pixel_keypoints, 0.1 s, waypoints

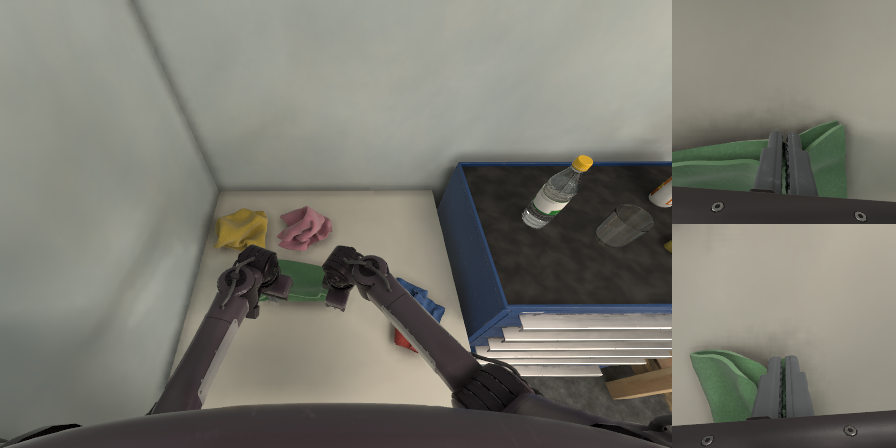R 14 198 840, 0 53 85, -30 81 -51, 2. L -165 195 842, 0 54 84, -97 -22 14, 3. Base. Head 0 54. Camera 1643, 0 -58 -82

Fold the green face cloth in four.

R504567434504588445503596450 L423567431430591443436593445 B500501500 E502499
